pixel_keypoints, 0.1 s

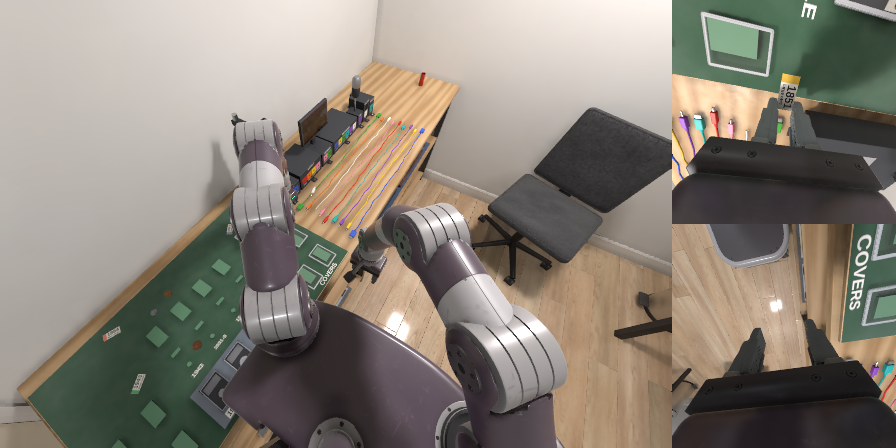R 94 160 840, 0 55 83, -86 -43 29, 57. L -185 -51 979, -1 55 83, -86 -43 28, 21. Base. Head 31 56. Camera 1656, 0 -55 -83

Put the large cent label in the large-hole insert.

R531548496538582496517565496 L444448496446476495452482498 B465500499
